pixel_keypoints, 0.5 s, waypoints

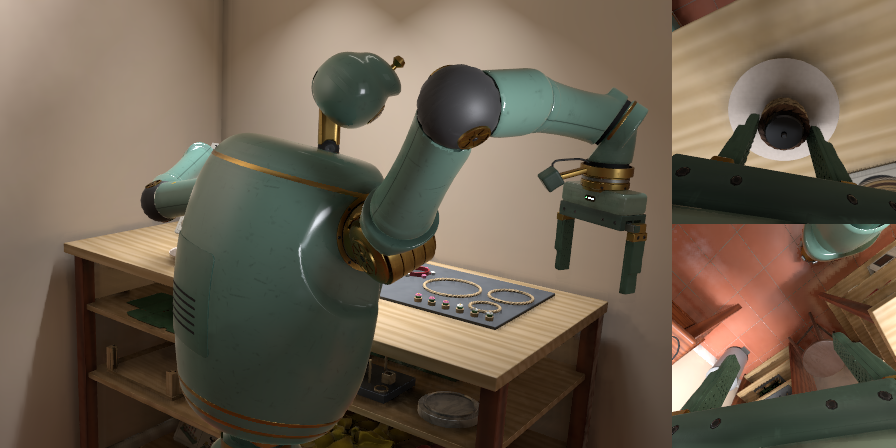R 359 67 1078, -5 97 22, -47 -22 86, 110. L -365 38 2042, -5 97 22, -33 -22 92, 57. Base. Camera 565, 5 -97 -22

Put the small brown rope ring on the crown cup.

R765444500791590500722553500 L362453500359514502365525498 B500500500
